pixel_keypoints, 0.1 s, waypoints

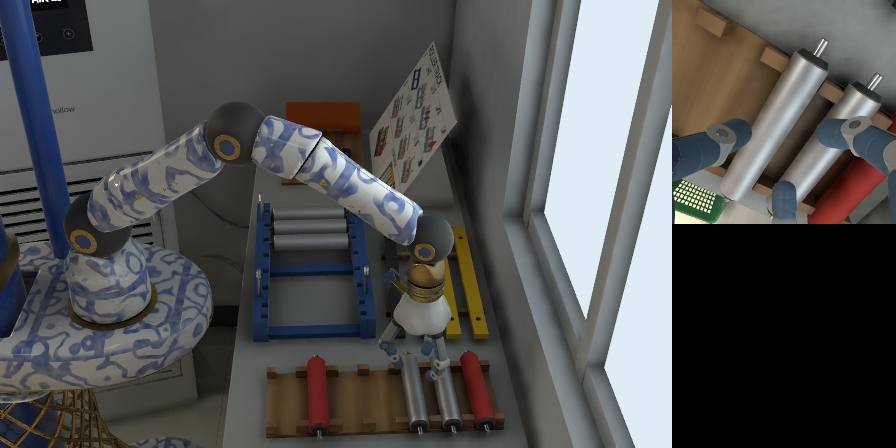R 138 228 1415, -1 82 57, 100 -2 5, 50, tips 0 -33 146, 28 17 146, -28 17 146. Base. Camera 1071, 0 -82 -57

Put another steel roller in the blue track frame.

R586654504562736504601733504t500501500i500500500m500500500 B500501500
